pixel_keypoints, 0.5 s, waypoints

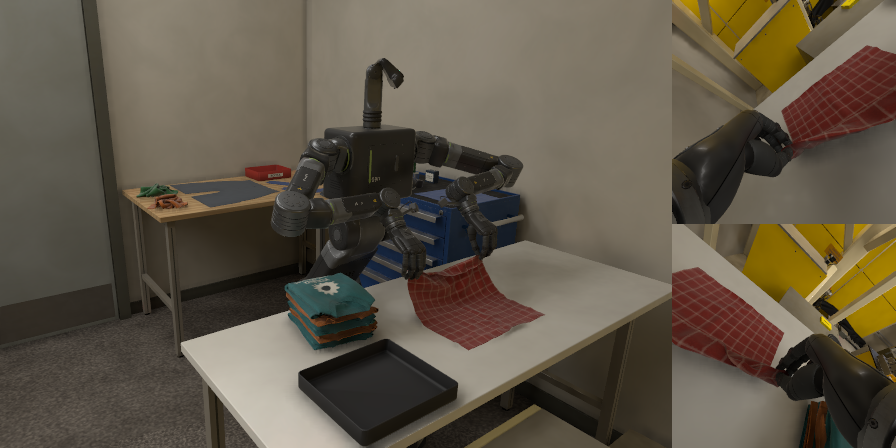R 221 144 1450, 1 97 25, 59 19 -78, 0, tips 17 46 122, 22 58 126, 4 54 125, -13 51 121, -28 53 110. L 463 98 1620, 2 97 25, -59 -19 78, 0, tips 18 -46 121, 23 -59 126, 4 -54 124, -13 -52 122, -28 -53 109. Base. Camera 1482, 2 -96 -29

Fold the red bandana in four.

R579514495575572496580575496t501516493i499485494m500495498r500501500 L645490496641543497646545497t500486493i498516494m500504498r500500500l500500500 B500500500
